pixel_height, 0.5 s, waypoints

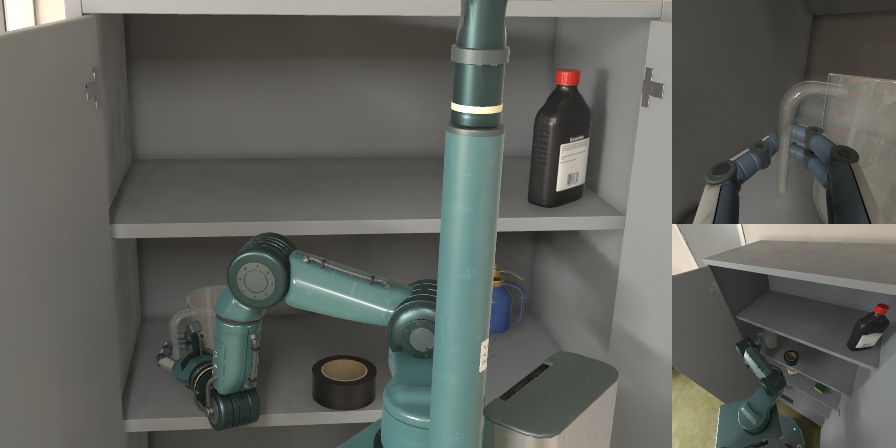R -263 673 1357, -53 -3 85, 84 -14 52, 3, tips 0 -9 121, 10 10 123, -10 8 122. Camera 786, 1 32 95, 100 -2 0

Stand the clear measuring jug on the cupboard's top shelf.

R142332210502497500497t500522487i500479489m500484492
